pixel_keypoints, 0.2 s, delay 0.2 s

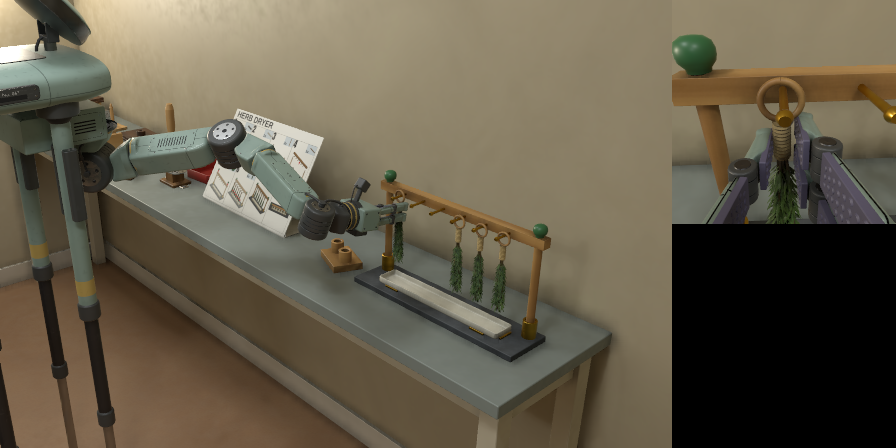R 143 -32 1806, 76 -9 65, 64 33 -70, 15. Base. Camera 892, 1 -92 -40

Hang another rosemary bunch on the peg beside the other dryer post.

R523488503556479501564485504
